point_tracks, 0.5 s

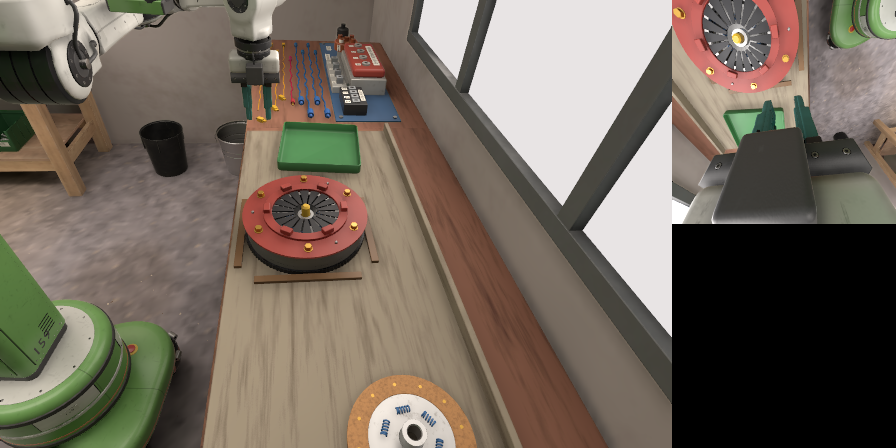R -168 -243 822, -6 73 68, -99 5 -14, 29. Base. Camera 696, 6 -73 -68
0: (253.0, 53.9, 0.740)
1: (269.3, 110.9, 0.825)
2: (246.1, 111.1, 0.818)
base: (0.000, 0.000, 0.000)

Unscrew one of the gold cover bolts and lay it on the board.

0: (250.2, 86.7, 0.766)
1: (260.4, 143.3, 0.836)
2: (250.2, 134.7, 0.860)
